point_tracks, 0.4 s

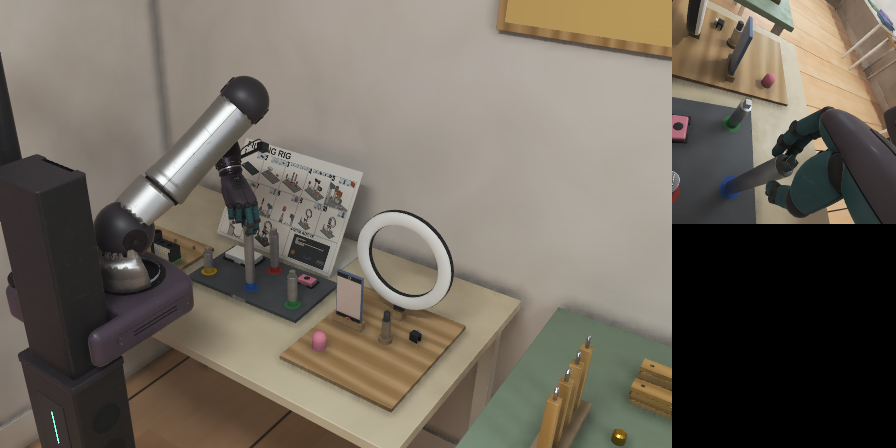R -222 7 1763, 0 88 47, 47 42 -78, 26, tips 15 25 124, 24 65 126, 6 67 125, -10 43 56, -22 41 51. Base. Camera 1781, 2 -88 -47
0: (244.0, 182.5, 1.706)
1: (243.4, 222.0, 1.781)
2: (250.3, 229.8, 1.745)
3: (0.015, 0.025, 0.124)
4: (0.024, 0.065, 0.126)
5: (0.006, 0.067, 0.125)
6: (-0.010, 0.043, 0.056)
7: (-0.022, 0.041, 0.051)
base: (0.000, 0.000, 0.000)

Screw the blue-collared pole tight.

0: (245.1, 181.5, 1.706)
1: (237.2, 224.4, 1.763)
2: (256.2, 225.4, 1.761)
4: (0.024, 0.068, 0.126)
5: (0.006, 0.068, 0.125)
6: (-0.010, 0.042, 0.058)
7: (-0.022, 0.039, 0.053)
